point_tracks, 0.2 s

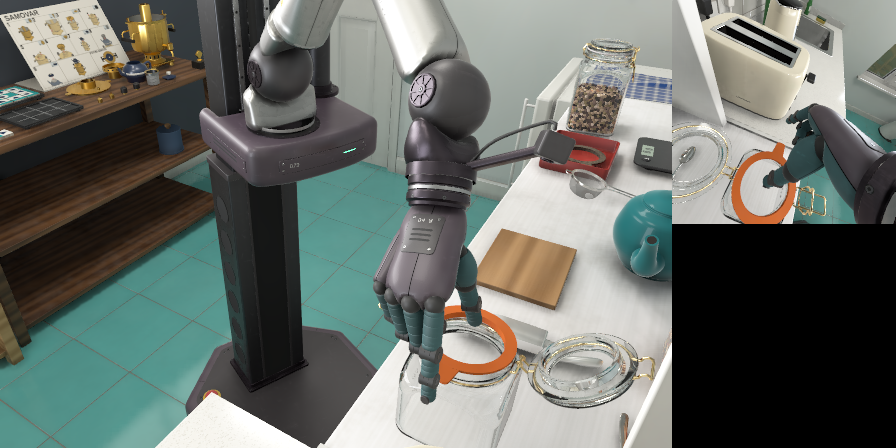R 111 119 520, 26 87 43, -55 50 -67, 65, tips 15 -6 124, 15 103 125, 6 44 74, -10 40 66, -21 39 59. Base. Camera 543, 0 -84 -54
0: (427.5, 241.0, 0.469)
1: (468.4, 320.6, 0.549)
2: (432.3, 378.7, 0.491)
3: (0.015, -0.006, 0.124)
4: (0.015, 0.103, 0.125)
5: (0.006, 0.044, 0.074)
6: (-0.010, 0.040, 0.066)
7: (-0.021, 0.039, 0.059)
base: (0.000, 0.000, 0.000)

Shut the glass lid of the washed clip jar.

0: (443.5, 220.6, 0.463)
1: (481.5, 311.1, 0.535)
2: (454.7, 356.7, 0.487)
3: (0.015, 0.006, 0.124)
4: (0.015, 0.091, 0.125)
